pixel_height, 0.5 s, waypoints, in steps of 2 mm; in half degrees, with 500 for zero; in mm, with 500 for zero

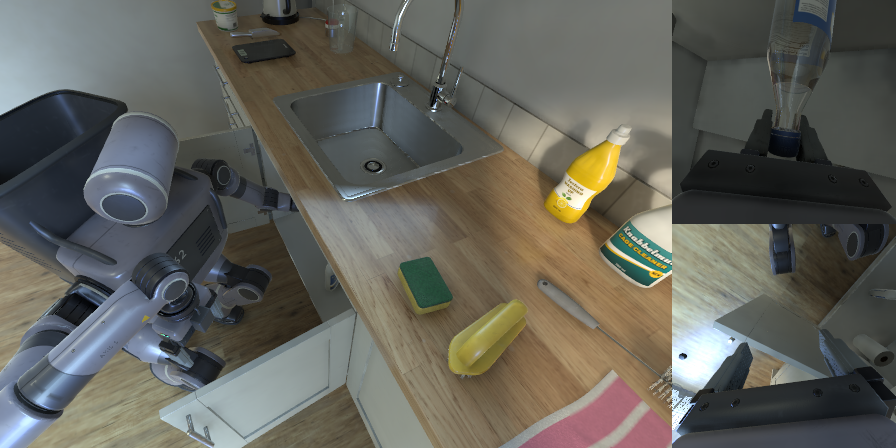R -253 635 259, 0 100 -1, 33 1 95, 94. L 210 1067 932, 86 51 1, -1 0 100, 33. Camera 1445, 2 75 66, 100 -2 0

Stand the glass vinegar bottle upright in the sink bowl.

L377223204500505500467
